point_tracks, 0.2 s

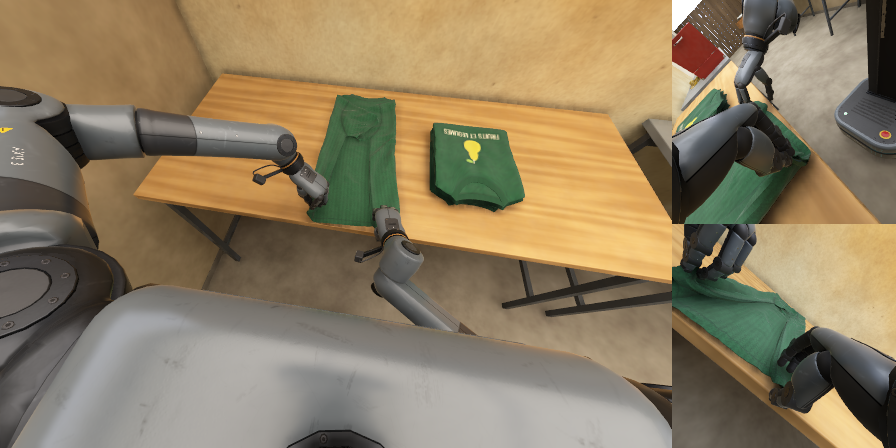R 129 7 688, 0 17 98, 4 -98 17, 35, tips 17 21 123, 26 72 125, 6 73 125, -15 73 121. L -70 -58 680, -6 45 89, -93 -36 12, 0, tips 13 -38 124, 23 -46 123, 6 -52 126, -13 -47 121. Base. Head 9 62. Camera 641, 0 -47 -88
0: (385.4, 217.4, 0.570)
1: (376.8, 234.1, 0.684)
2: (376.9, 216.3, 0.693)
3: (0.017, 0.021, 0.123)
4: (0.026, 0.072, 0.125)
5: (0.006, 0.073, 0.125)
6: (-0.015, 0.073, 0.121)
10: (310.4, 179.2, 0.573)
11: (309.0, 202.8, 0.681)
12: (315.1, 205.0, 0.678)
13: (0.013, -0.038, 0.124)
14: (0.023, -0.046, 0.123)
15: (0.006, -0.052, 0.126)
16: (-0.013, -0.047, 0.121)
base: (0.000, 0.000, 0.000)
head: (0.156, 1.083)

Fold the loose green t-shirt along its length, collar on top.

0: (385.4, 217.4, 0.570)
1: (376.8, 234.1, 0.684)
2: (376.9, 216.4, 0.693)
3: (0.017, 0.020, 0.124)
10: (315.0, 182.1, 0.575)
11: (310.8, 204.1, 0.684)
12: (316.8, 206.5, 0.682)
13: (0.023, -0.079, 0.101)
14: (0.022, -0.025, 0.111)
15: (0.006, -0.036, 0.117)
16: (-0.012, -0.047, 0.121)
base: (0.000, 0.000, 0.001)
